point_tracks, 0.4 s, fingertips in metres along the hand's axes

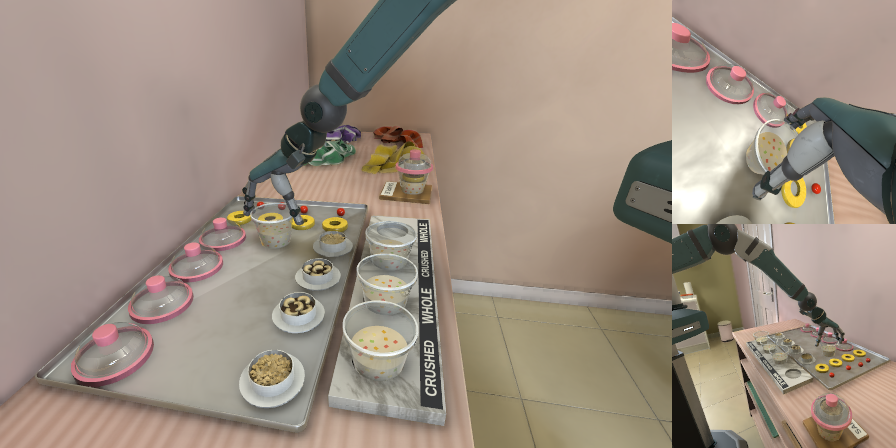R -126 -19 707, 2 89 46, -91 -18 38, 96, tips 15 -12 123, 21 106 124, 4 106 126. Base. Camera 375, -2 -89 -46
0: (265.2, 154.5, 0.652)
1: (297.1, 218.4, 0.685)
2: (248.1, 208.5, 0.730)
3 thumb: (0.015, -0.012, 0.123)
4 index: (0.021, 0.106, 0.124)
5 middle: (0.004, 0.106, 0.126)
base: (0.000, 0.000, 0.000)

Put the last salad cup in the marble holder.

0: (265.3, 154.4, 0.652)
1: (290.7, 217.1, 0.691)
2: (253.8, 209.6, 0.724)
3 thumb: (0.015, 0.006, 0.125)
4 index: (0.021, 0.090, 0.126)
5 middle: (0.004, 0.092, 0.125)
